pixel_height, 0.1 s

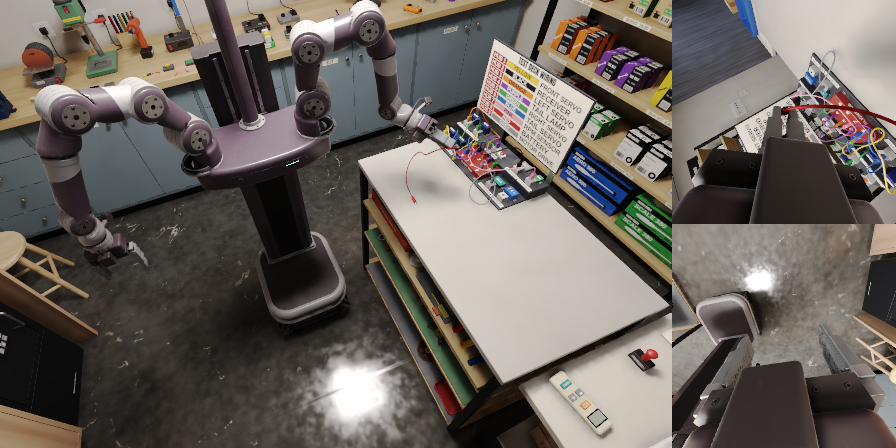R -693 857 563, 0 100 0, -93 0 -37, 94. L 306 760 923, 83 41 -39, -8 77 64, 10. Base. Camera 978, -6 78 63, 100 8 0

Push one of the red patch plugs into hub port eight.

R125267121 L453139221481471509490 B500500500
